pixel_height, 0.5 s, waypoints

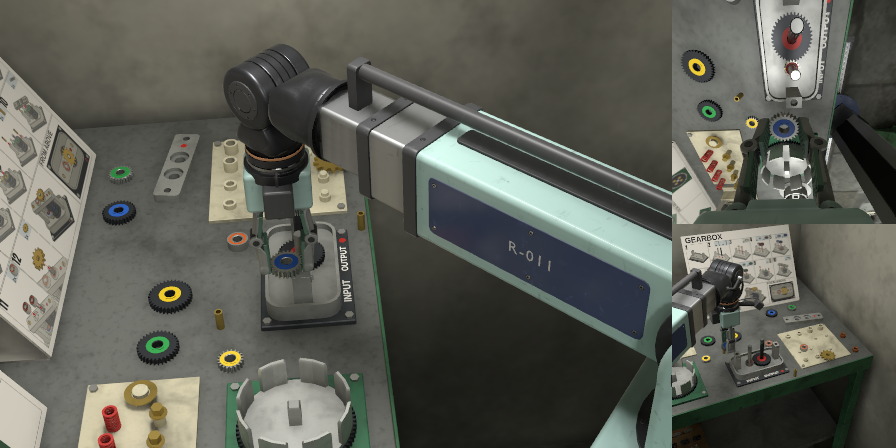R -101 819 966, 0 100 0, 100 0 6, 36. Base. Camera 934, -3 62 78, 100 5 0

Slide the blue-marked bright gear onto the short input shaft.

R296216124500500500465 B500500500
